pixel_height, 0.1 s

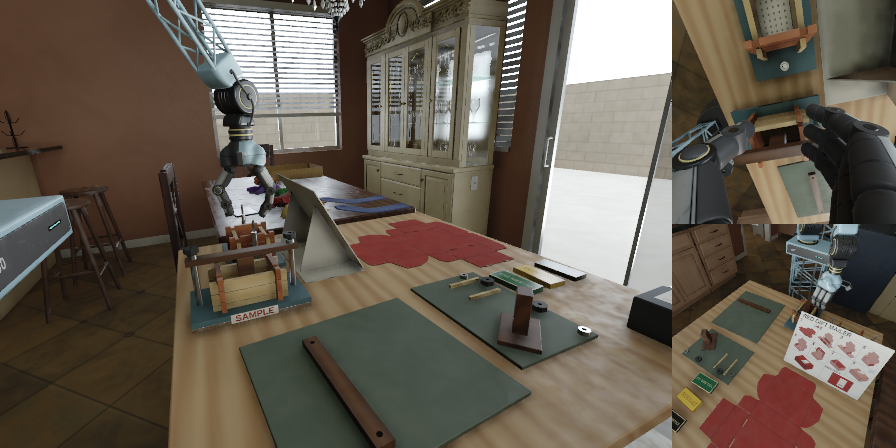R -243 210 882, 0 100 1, 99 0 14, 66, tips 0 -52 176, 30 37 178, 0 37 178, -30 37 178. Base. Camera 439, -1 29 96, 100 4 0

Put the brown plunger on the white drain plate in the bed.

R258212225500506500488t500511500i500498500m500496500r500496500 B500500500
